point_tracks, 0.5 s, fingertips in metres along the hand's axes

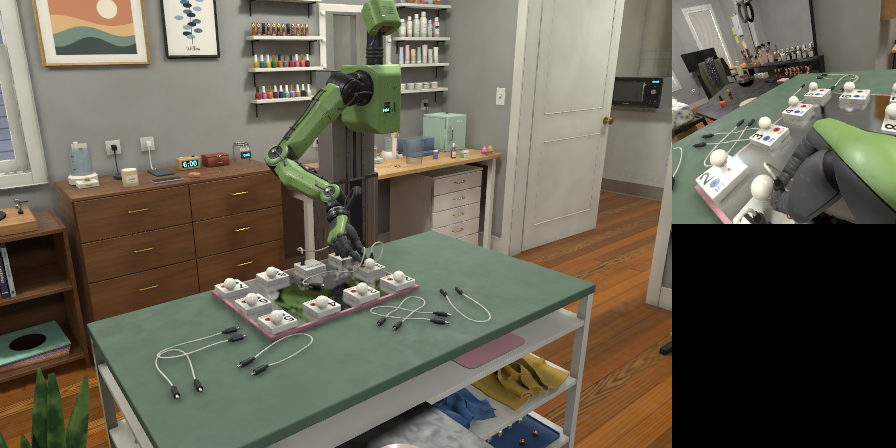R 67 91 1473, 62 77 -17, -53 25 -81, 1, tips 15 36 123, 16 58 124, 7 45 62, -11 44 55. Base. Camera 1415, -2 -96 -29
0: (332.6, 222.5, 1.493)
1: (361.2, 254.8, 1.481)
2: (357.5, 257.1, 1.464)
3 thumb: (0.015, 0.036, 0.123)
4 index: (0.016, 0.058, 0.124)
5 middle: (0.007, 0.045, 0.062)
6 ring: (-0.011, 0.044, 0.055)
base: (0.000, 0.000, 0.000)

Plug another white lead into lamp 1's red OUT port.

0: (332.6, 222.9, 1.493)
1: (361.3, 255.1, 1.482)
2: (357.7, 257.4, 1.465)
3 thumb: (0.017, 0.050, 0.119)
4 index: (0.018, 0.045, 0.120)
